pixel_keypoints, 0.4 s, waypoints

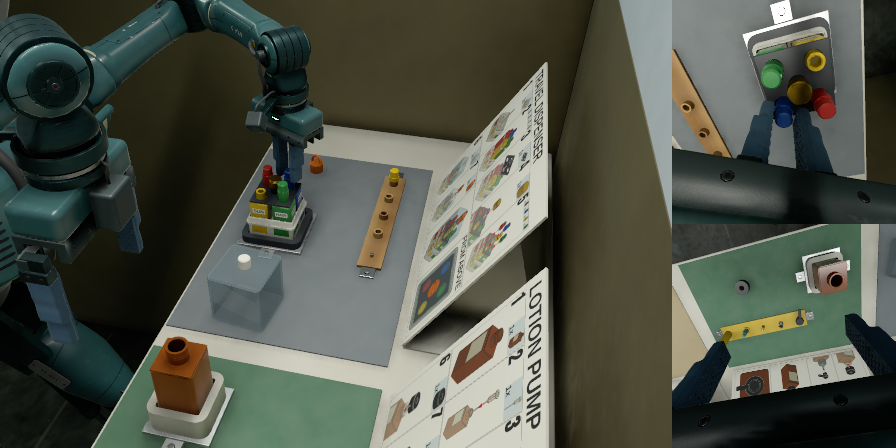R -213 52 619, -1 78 62, 23 -60 76, 110. L -76 -87 1123, -1 79 62, -76 -41 51, 20. Base. Camera 743, 1 -79 -62

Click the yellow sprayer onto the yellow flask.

R233418499 L450316496442406498462423495 B500500500
